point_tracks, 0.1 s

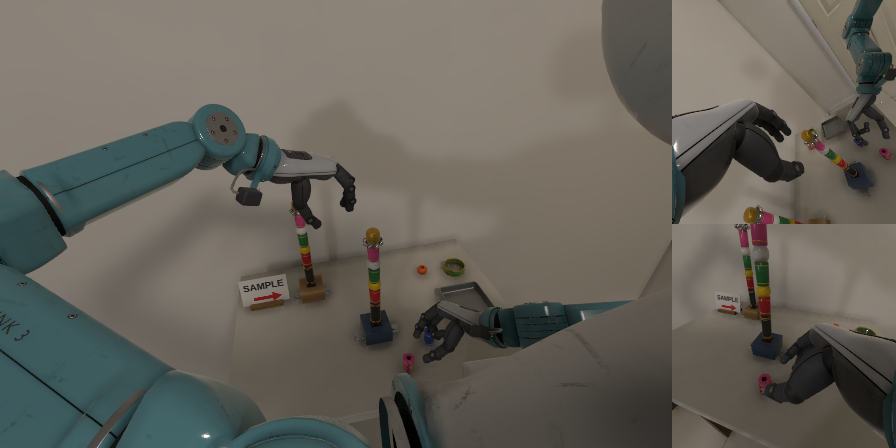R 171 235 652, -55 74 38, -14 -53 83, 24, tips 15 19 125, 15 74 125, 6 43 74. L -9 -20 561, 29 70 65, -82 53 -20, 45, tips 15 -17 124, 24 -77 125, 6 -77 125. Base. Camera 635, -9 -83 -55
0: (465.7, 303.3, 0.606)
1: (426.8, 353.1, 0.633)
2: (418.6, 334.0, 0.670)
3: (0.015, 0.019, 0.125)
4: (0.015, 0.074, 0.125)
5: (0.006, 0.043, 0.074)
10: (305.0, 150.8, 0.482)
11: (313.8, 221.2, 0.554)
12: (345.7, 200.9, 0.568)
13: (0.015, -0.017, 0.124)
14: (0.024, -0.077, 0.125)
15: (0.006, -0.077, 0.125)
base: (0.000, 0.000, 0.000)

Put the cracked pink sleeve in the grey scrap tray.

0: (466.0, 303.1, 0.606)
1: (427.1, 352.9, 0.634)
2: (418.8, 333.8, 0.671)
4: (0.015, 0.075, 0.125)
5: (0.006, 0.043, 0.075)
10: (272.0, 167.1, 0.474)
11: (293.1, 232.2, 0.553)
12: (322.0, 206.5, 0.565)
